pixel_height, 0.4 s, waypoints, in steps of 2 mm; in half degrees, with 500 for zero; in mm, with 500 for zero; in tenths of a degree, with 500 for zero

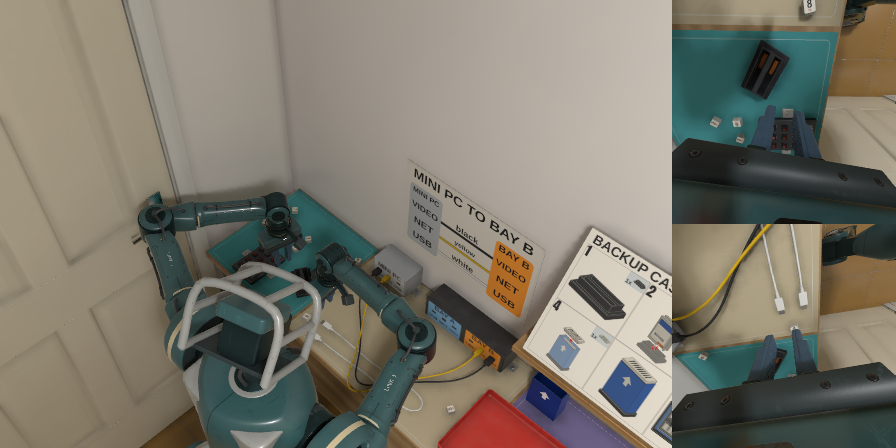R -73 1575 1139, -12 99 11, -68 0 -73, 22. L -191 1581 1289, -1 100 0, -86 0 -51, 23. Base. Camera 2500, -2 75 67, 100 3 0

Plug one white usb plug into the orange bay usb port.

R327324407 B500500500
